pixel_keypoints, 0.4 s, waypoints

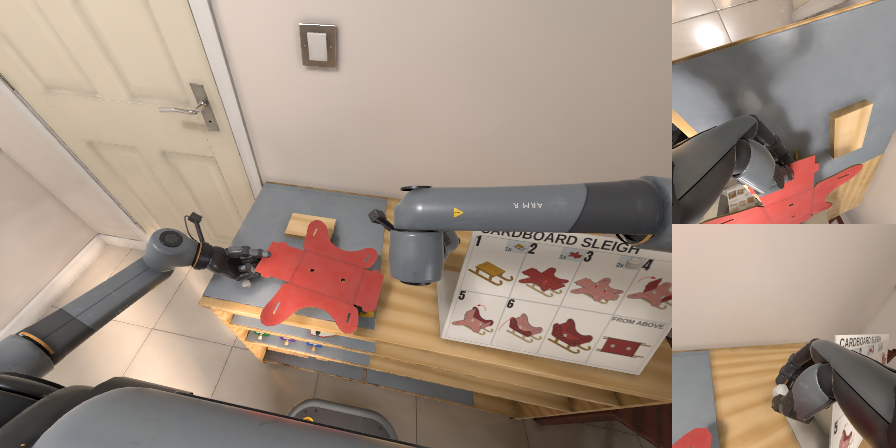R 186 45 571, -3 33 94, 85 -49 20, 13, tips 16 32 124, 25 62 124, 6 62 124, -14 43 56. L -182 85 674, 98 -12 12, 1 -65 -76, 0, tips 16 -39 122, 24 -51 124, 6 -52 124, -13 -42 57. Base. Head 10 50. Camera 649, 0 -64 -77

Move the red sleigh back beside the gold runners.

R605503500578533502586525498t502515495i500493498m500491497r500500500 L383559508429546507431552507t506465480i498521489m500516490r500501501 B500500500 E500499
